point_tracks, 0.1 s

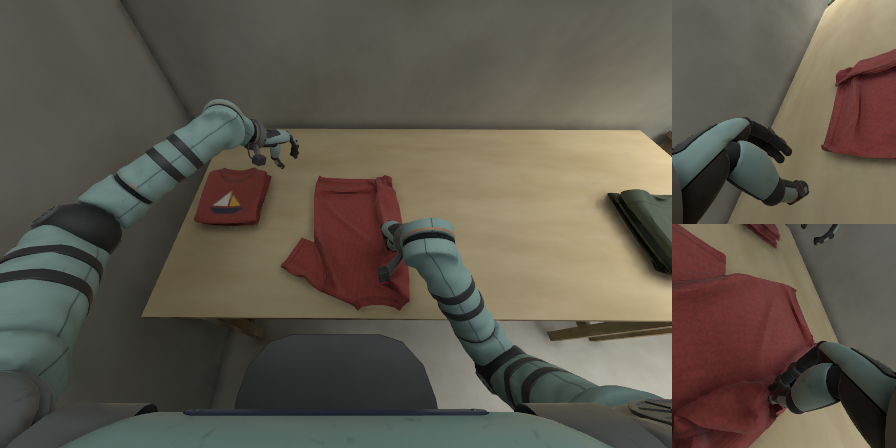R 136 56 548, 20 53 83, -31 -76 56, 0, tips 13 34 104, 18 40 105, 3 39 105. L -133 -178 621, 9 45 89, -64 71 -29, 34, tips 13 -16 105, 18 -63 106, 3 -63 105. Base. Head 0 50. Camera 557, 0 -54 -84
0: (391.0, 219.3, 0.449)
1: (392.3, 249.3, 0.543)
2: (388.6, 242.6, 0.554)
3: (0.013, 0.034, 0.104)
4: (0.018, 0.040, 0.105)
5: (0.003, 0.039, 0.105)
10: (272.4, 121.9, 0.514)
11: (280.0, 164.7, 0.613)
12: (293.7, 152.6, 0.629)
13: (0.013, -0.016, 0.105)
14: (0.018, -0.063, 0.106)
15: (0.003, -0.063, 0.105)
base: (0.000, 0.000, 0.000)
head: (0.000, 0.874)

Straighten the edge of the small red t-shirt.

0: (376.9, 218.5, 0.449)
1: (385.1, 248.2, 0.540)
2: (381.4, 241.7, 0.552)
3: (0.018, 0.069, 0.083)
4: (0.015, 0.017, 0.090)
5: (0.005, 0.026, 0.098)
10: (272.4, 121.9, 0.514)
11: (280.0, 164.7, 0.613)
12: (293.6, 152.6, 0.629)
14: (0.017, -0.062, 0.105)
